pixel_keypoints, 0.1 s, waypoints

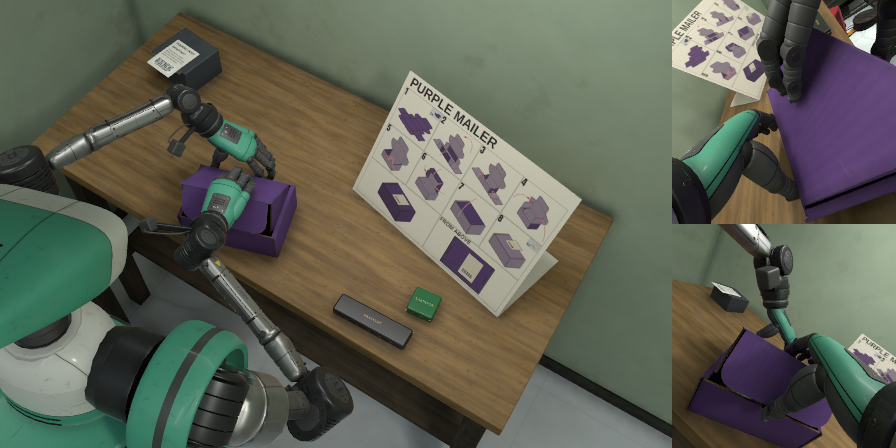R -217 -43 1438, 4 10 99, 26 -96 8, 89, tips 16 -8 124, 21 93 126, 4 100 125, -13 101 122, -28 96 106. L -203 -104 1552, -2 54 84, -97 -21 11, 95, tips 17 8 123, 21 -98 126, 4 -106 125, -13 -107 122, -28 -103 103. Base. Camera 2103, 0 -54 -84

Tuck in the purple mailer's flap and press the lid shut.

R378449498384496499397429498t499513502i500497501m500496500r500499500l500498501 L400373499379418500433435499t501500500i501499499m500500500r500500500l500498500 B500500500
